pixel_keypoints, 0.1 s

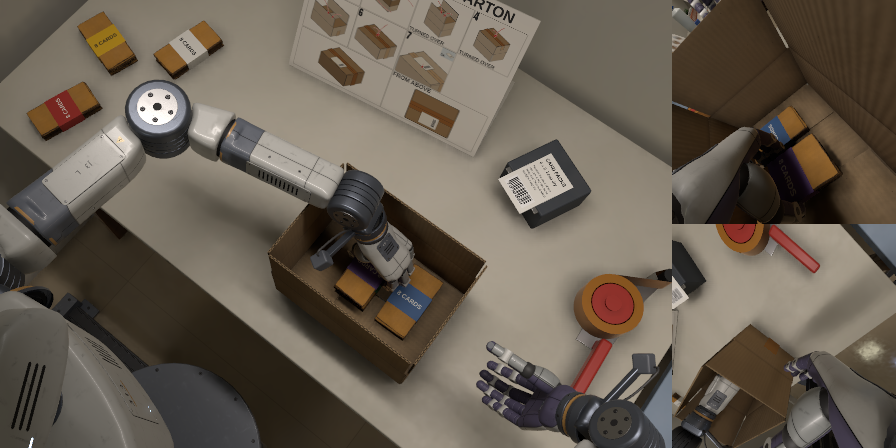R 228 197 1064, -78 -50 39, 16 44 88, 96, tips 15 -12 123, 21 105 125, 4 106 126, -13 107 122, -28 104 102. L 63 77 1303, -19 18 96, -77 -64 -4, 61, tips 15 -8 125, 21 -83 126, 4 -83 125, -13 -82 121, -27 -80 109. Base. Camera 1317, 0 -33 -94

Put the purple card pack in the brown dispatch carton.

R729776500t500500500i500501500m500500500r500500500l500500500 L551552505515542505552588505t500504500i500496500m500496500r500495500l500496500 B500500500
